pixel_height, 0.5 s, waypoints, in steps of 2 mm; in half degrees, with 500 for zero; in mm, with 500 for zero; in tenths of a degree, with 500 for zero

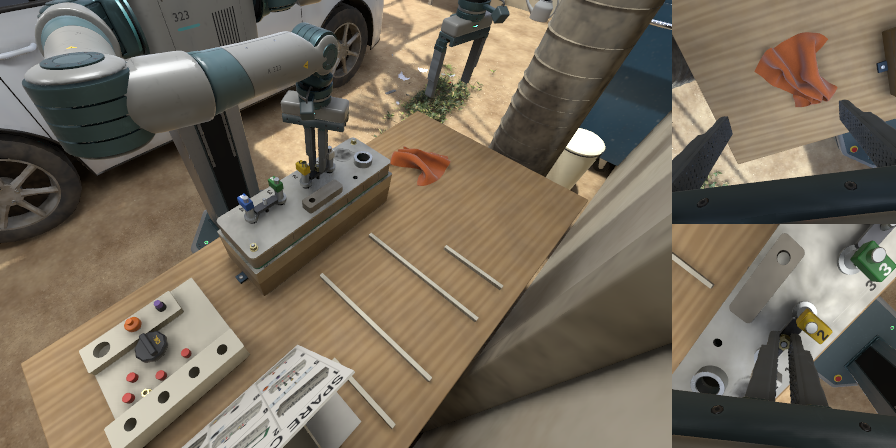R -36 504 567, 0 100 0, -97 0 25, 12. L 315 443 829, 0 100 0, -83 0 -55, 128. Base. Camera 1482, 1 79 61, 100 -1 0

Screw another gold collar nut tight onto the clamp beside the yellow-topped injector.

R316163489500460500515 L448083520 B500500500
